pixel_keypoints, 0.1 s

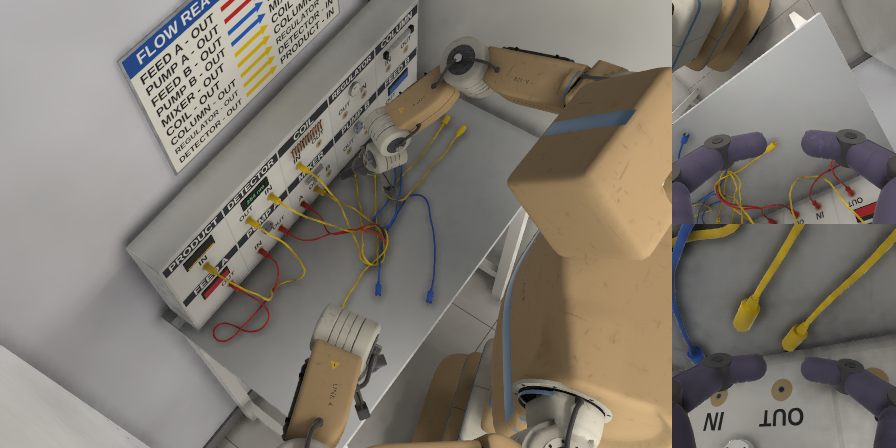R 58 -135 1636, -19 3 98, -87 46 -18, 22, tips 0 -20 130, 0 19 130. L 22 263 1187, 4 38 93, -94 32 -10, 22, tips 0 20 130, 0 -19 131. Base. Camera 1390, -9 -50 -86

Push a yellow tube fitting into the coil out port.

R530404514524408512511418513t500499500i500501500 L511707500499734500524720500t500501500i500500500 B500500500
